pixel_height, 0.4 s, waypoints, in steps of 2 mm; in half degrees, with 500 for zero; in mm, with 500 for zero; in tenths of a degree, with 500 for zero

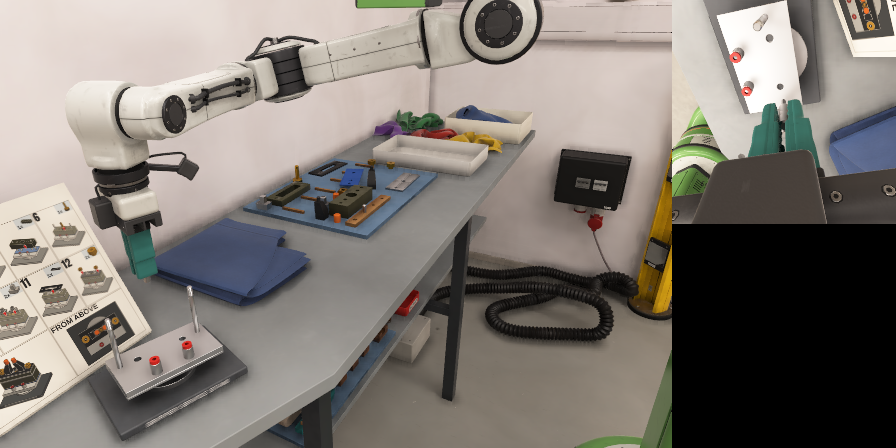R -290 351 623, 1 100 0, -65 1 76, 9. Base. Camera 1397, -1 42 91, 100 3 0

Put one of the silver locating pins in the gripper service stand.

R123307499500500501491 B500500500
